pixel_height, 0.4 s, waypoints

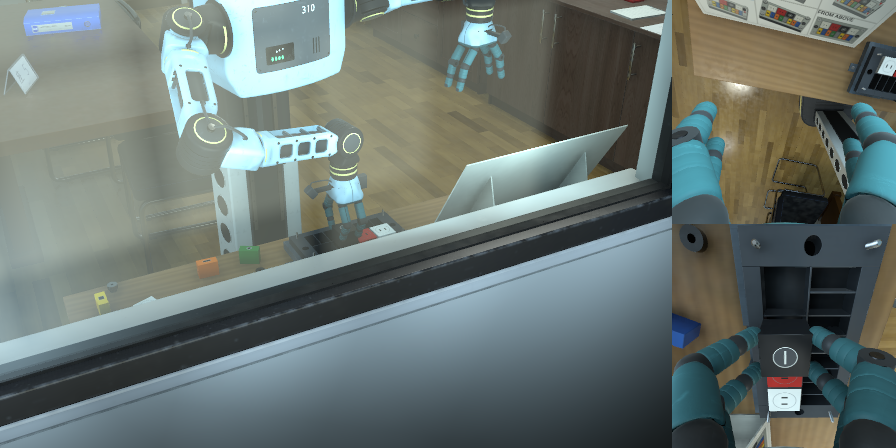R -5 888 1493, 0 100 1, -44 -1 90, 38, tips 19 -26 130, 19 28 131, -19 28 131, -19 -26 130. L 304 628 1722, 0 100 0, -81 0 -59, 112, tips 19 66 131, 19 -66 131, -19 -66 131, -19 66 131. Base. Camera 966, -1 51 86, 100 3 0

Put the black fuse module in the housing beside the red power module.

R344235057500500500485t500533484i500450470m500451470r500547471 L474076337500500500500 B500500500
